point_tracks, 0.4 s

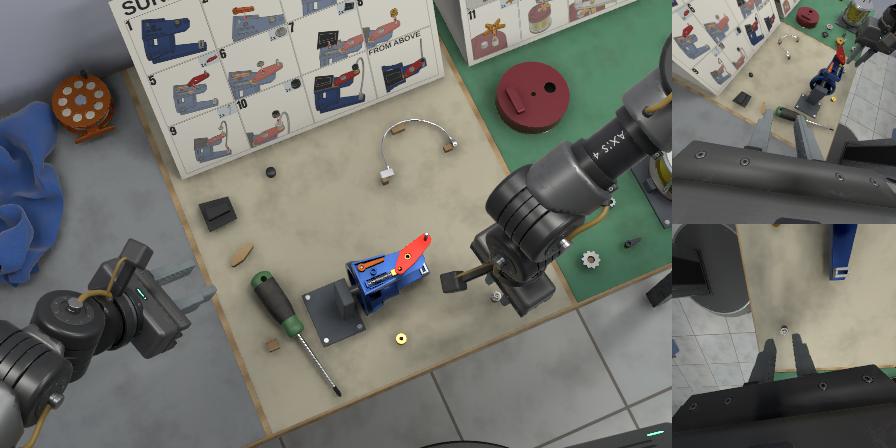R 221 85 1345, 1 32 95, -54 -79 27, 24. L -168 69 1199, 54 -22 81, 66 72 -24, 30. Base. Camera 1372, -1 -31 -95
0: (514.5, 261.3, 1.232)
1: (509.9, 299.7, 1.340)
2: (490.6, 273.1, 1.351)
10: (122.4, 310.5, 1.101)
11: (206.7, 296.3, 1.193)
12: (180.6, 265.7, 1.205)
base: (0.000, 0.000, 0.000)

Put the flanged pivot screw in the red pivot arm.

0: (513.7, 263.0, 1.242)
1: (509.0, 300.8, 1.351)
2: (490.1, 274.4, 1.362)
10: (122.3, 310.8, 1.101)
11: (206.7, 296.5, 1.193)
12: (180.5, 266.0, 1.205)
